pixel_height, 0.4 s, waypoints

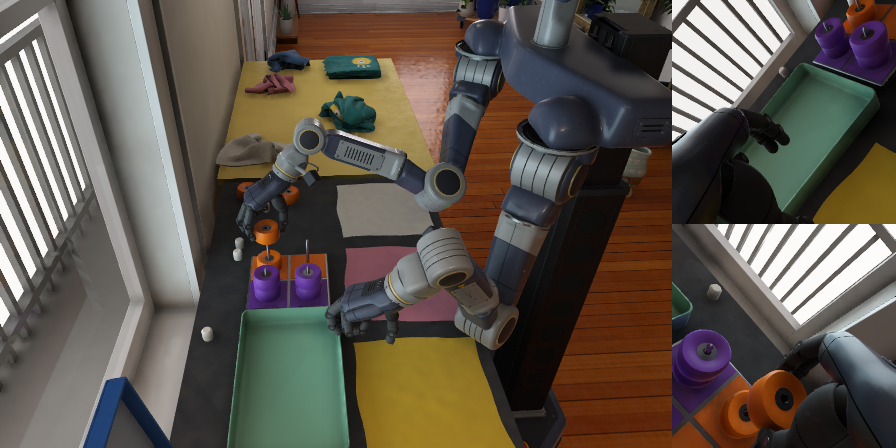R -156 718 939, 0 100 0, -94 0 -34, 51, tips 15 13 124, 24 79 125, 6 78 125, -10 43 55, -22 42 51. L 50 695 623, 0 100 0, 96 0 -29, 75, tips 14 -2 124, 24 -91 126, 6 -92 125, -10 -40 66, -21 -39 60. Base. Camera 848, 0 60 80, 100 0 0

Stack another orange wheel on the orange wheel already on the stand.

R266231125500500500485t501518497i499491499m500491498r500500500l500500500 L364330153500500500499t500500500i500500500m500500500r500500500l500499500 B500500500
